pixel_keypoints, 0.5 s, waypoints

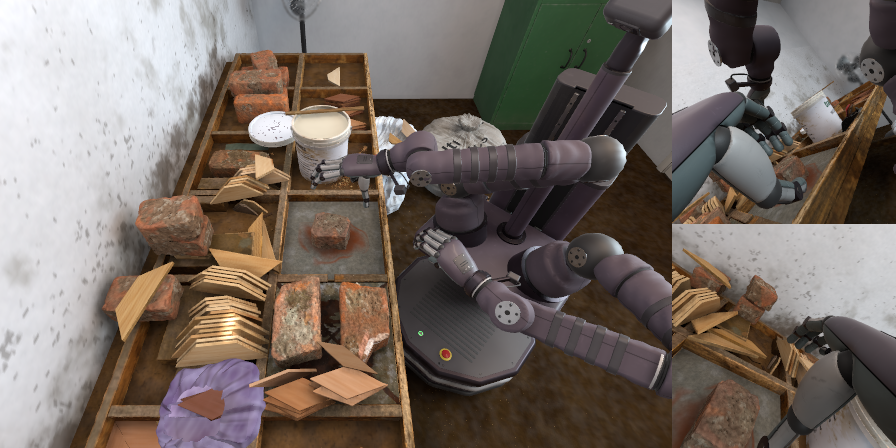R 11 -77 951, -39 54 75, -91 -33 -24, 114, tips 15 -35 131, 21 120 134, 4 121 134, -13 121 129, -29 120 112. L 241 66 899, -41 -6 91, 38 90 23, 43, tips 15 -13 140, 21 -71 140, 4 -71 141, -13 -72 136, -28 -74 121. Camera 892, 0 -63 -78

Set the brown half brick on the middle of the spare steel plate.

R524411498525467499481440496t499500500i500500500m500500500r500500500l500502499 L626547500595551499588523501t500500500i500499500m500499500r500500500l500499500
